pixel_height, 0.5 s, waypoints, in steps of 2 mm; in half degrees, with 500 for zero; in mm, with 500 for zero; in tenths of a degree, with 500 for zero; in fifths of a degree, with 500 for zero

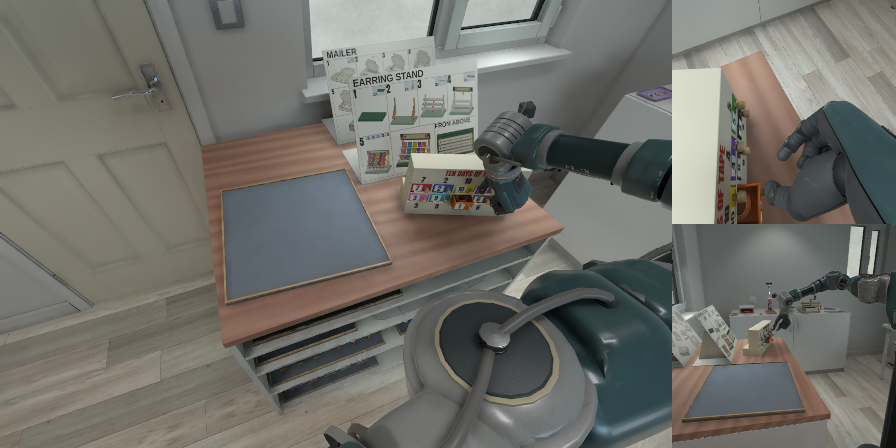R 362 473 518, -8 83 55, 84 36 -42, 12, tips 15 27 124, 16 66 125, 6 44 75, -10 40 67, -21 39 60. Base. Head -50 48. Camera 1421, 0 74 67, 100 0 0

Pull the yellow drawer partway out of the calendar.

R472192463515458453501t500500500i500501500m501500499r500500500l500500500 B500500500
